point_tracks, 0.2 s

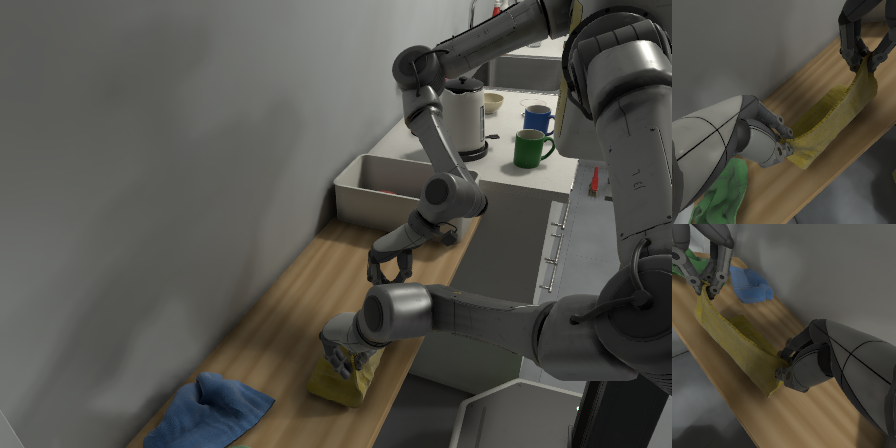R 113 137 1060, 6 88 46, -100 2 9, 0, tips 18 49 132, 27 60 135, 6 58 135, -11 54 131. L 34 243 904, 12 80 59, 77 30 -56, 0, tips 18 -48 133, 29 -57 135, 5 -57 136, -11 -51 131. Camera 818, -6 -84 -54
0: (389.3, 239.0, 1.005)
1: (395.1, 290.1, 1.059)
2: (385.2, 290.2, 1.061)
3: (0.018, 0.049, 0.132)
4: (0.027, 0.060, 0.135)
5: (0.006, 0.058, 0.135)
6: (-0.011, 0.054, 0.131)
10: (347.1, 314.5, 0.833)
11: (359.3, 365.1, 0.898)
12: (350.2, 359.9, 0.909)
13: (0.018, -0.048, 0.133)
14: (0.029, -0.057, 0.135)
15: (0.005, -0.057, 0.136)
16: (-0.011, -0.051, 0.131)

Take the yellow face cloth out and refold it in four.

0: (386.2, 241.0, 1.012)
1: (393.2, 291.5, 1.066)
2: (383.5, 291.7, 1.068)
3: (0.021, 0.075, 0.118)
4: (0.022, 0.043, 0.128)
5: (0.006, 0.049, 0.130)
10: (344.3, 315.7, 0.841)
11: (357.3, 366.3, 0.905)
12: (348.2, 361.4, 0.916)
13: (0.021, -0.075, 0.118)
14: (0.021, -0.041, 0.127)
15: (0.006, -0.046, 0.130)
16: (-0.011, -0.052, 0.131)
